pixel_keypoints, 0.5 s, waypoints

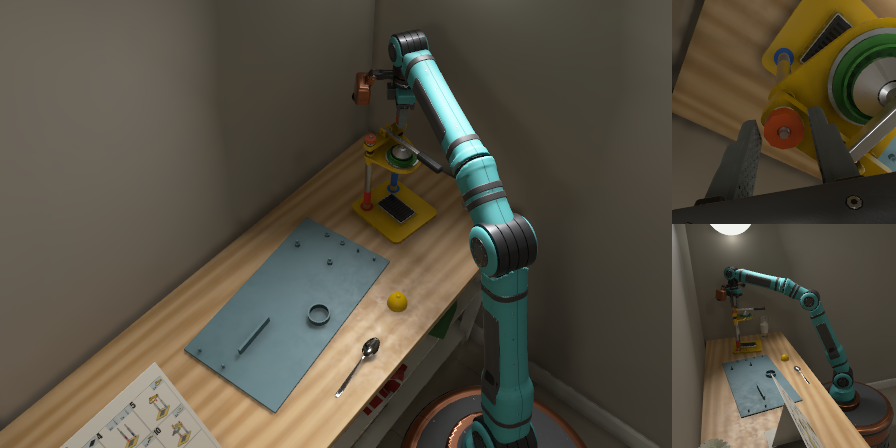R 182 -296 1595, 1 64 77, 3 77 -64, 38. Base. Camera 1347, 0 -64 -77

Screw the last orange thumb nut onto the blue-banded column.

R567289500553339492574345508 B500500500
